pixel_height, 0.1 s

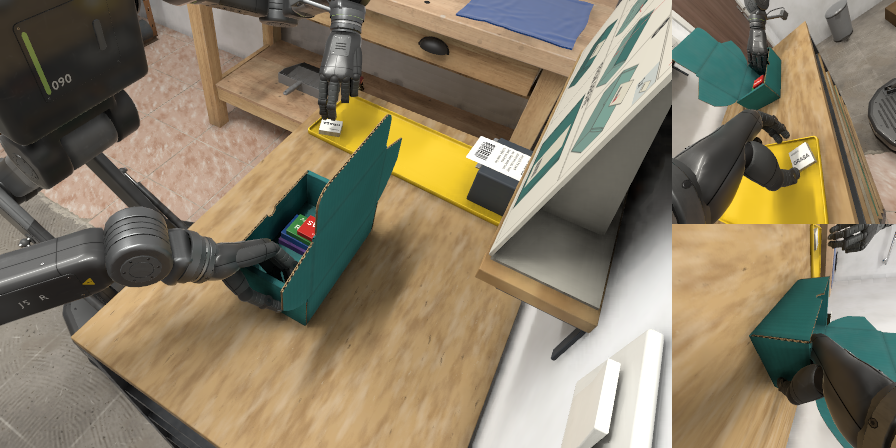R -48 583 326, 57 74 -36, 48 7 88, 4, tips 12 40 122, 20 59 125, 4 59 124, -12 58 122, -28 60 109. L 28 545 760, 5 100 -5, 17 4 98, 48, tips 15 -15 124, 24 -78 126, 7 -78 125, -10 -40 66, -21 -39 59. Base. Camera 611, 5 77 63, 100 -7 0

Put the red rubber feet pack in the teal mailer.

R277300028500500500496t501518492i500488496m501495498r500497498l500500500 L331108057500500500499t500499500i500500500m500500500r500500500l500500500 B500500500
